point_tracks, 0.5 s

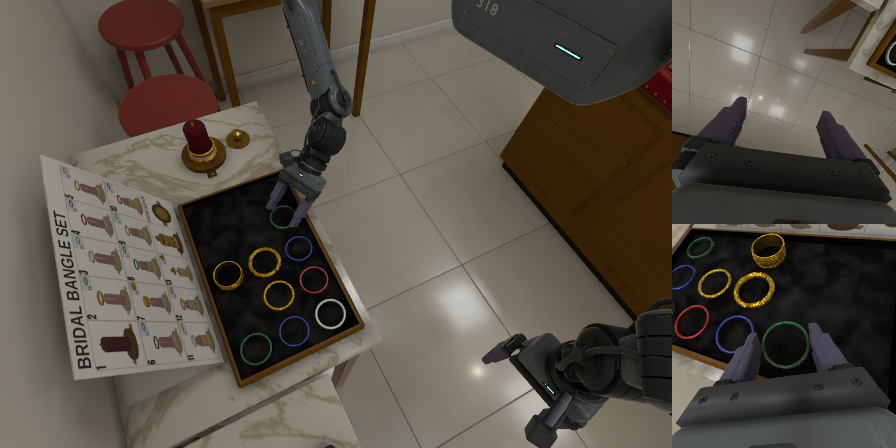R -126 -26 912, -51 82 27, -77 -57 28, 64. L 272 241 570, -10 48 87, -59 -73 34, 94. Base. Camera 829, 5 -49 -87
0: (306.8, 169.2, 0.879)
1: (295.5, 222.1, 0.900)
2: (269.8, 202.4, 0.924)
10: (567.2, 373.5, 0.465)
11: (489.3, 352.0, 0.589)
12: (546.5, 419.1, 0.550)
base: (0.000, 0.000, 0.000)

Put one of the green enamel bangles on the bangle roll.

0: (281.7, 133.7, 0.844)
1: (264.9, 187.4, 0.868)
2: (243.7, 166.6, 0.894)
10: (567.0, 373.4, 0.465)
11: (489.2, 352.0, 0.589)
12: (546.3, 419.0, 0.550)
